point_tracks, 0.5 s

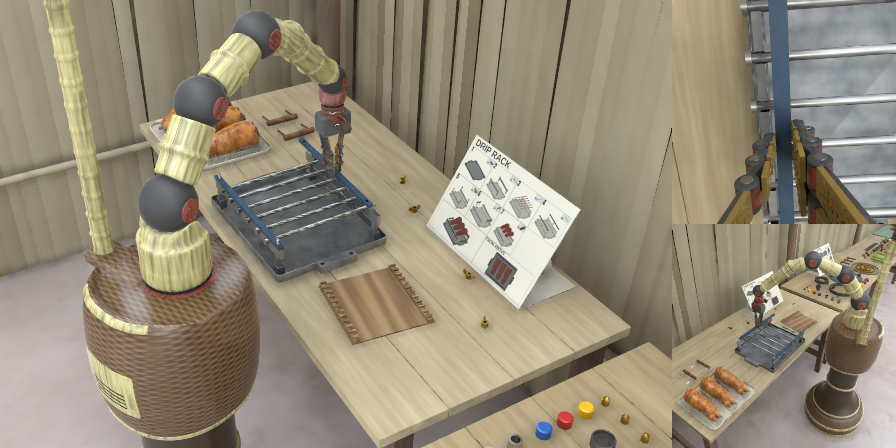R -7 -166 2469, 1 81 58, -87 30 -39, 15. Base. Camera 1462, 0 -81 -58
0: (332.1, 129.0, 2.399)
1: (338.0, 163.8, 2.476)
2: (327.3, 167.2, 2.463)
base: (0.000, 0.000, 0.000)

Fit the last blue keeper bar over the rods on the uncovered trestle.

0: (332.7, 128.7, 2.399)
1: (337.6, 163.9, 2.475)
2: (329.1, 166.6, 2.463)
